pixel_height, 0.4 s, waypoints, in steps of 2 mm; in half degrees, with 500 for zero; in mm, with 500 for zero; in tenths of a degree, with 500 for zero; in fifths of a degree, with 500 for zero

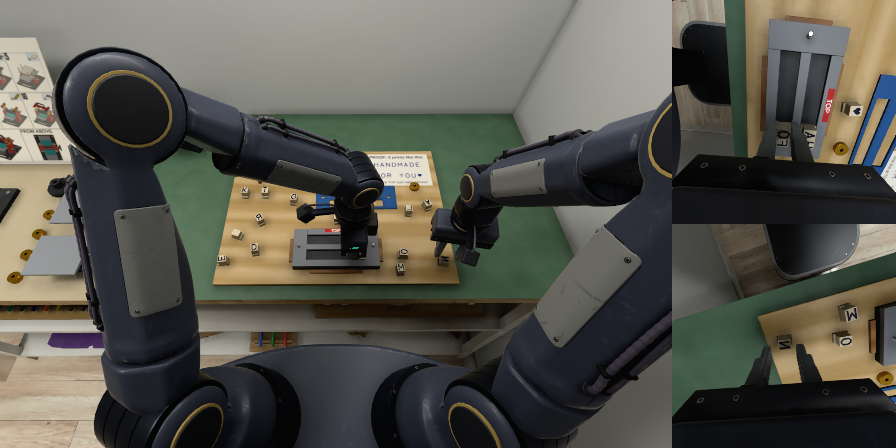R 238 621 323, 0 100 0, -98 0 18, 33. L 32 619 332, 0 100 0, -1 0 100, 17. Base. Head 0 58. Camera 1497, 0 84 54, 100 0 0

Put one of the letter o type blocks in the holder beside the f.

R444256427500498500500 L352250434500501500483 B500500500
